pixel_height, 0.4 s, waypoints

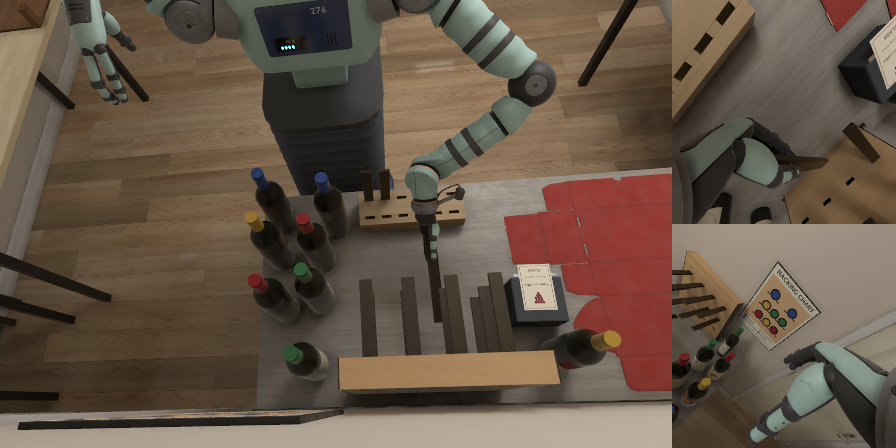R -375 453 460, 0 100 0, 2 0 -100, 81, tips 13 -10 103, 18 89 104, 3 90 105. L 115 997 325, 2 11 -99, 1 -99 -11, 5, tips 13 -29 104, 18 -47 105, 3 -47 105. Base. Camera 1140, -11 91 39, 99 12 0

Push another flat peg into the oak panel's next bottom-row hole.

R124069687500500500500 L438293095457500499495t500495499i500504499m500502499 B500500500
